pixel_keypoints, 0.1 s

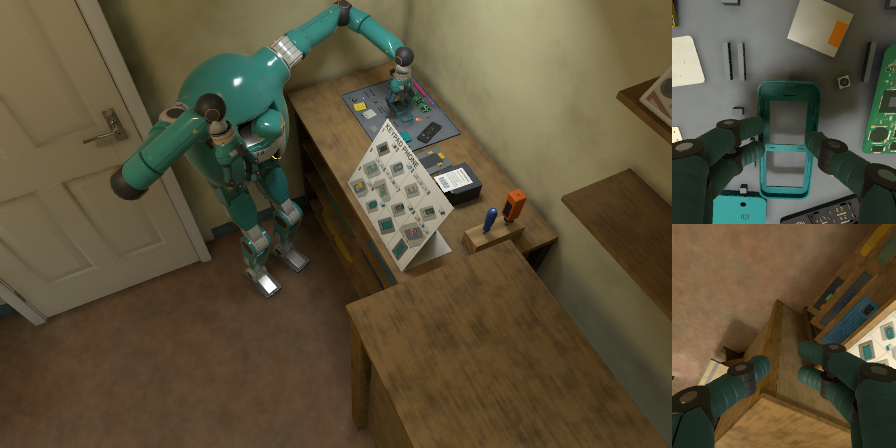R -243 -113 1363, 23 69 69, 50 -69 52, 22, tips 0 -20 145, 12 19 146, -12 19 147. L 258 -479 2049, 3 58 81, 92 -33 21, 33, tips 0 26 146, 12 -24 147, -12 -24 147. Base. Camera 2275, -3 -58 -82

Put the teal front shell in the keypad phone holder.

R393385500404446499415428502t500500500i500499500m500500500 L567289488569323488560326490t500495499i500504499m500504499 B500500500
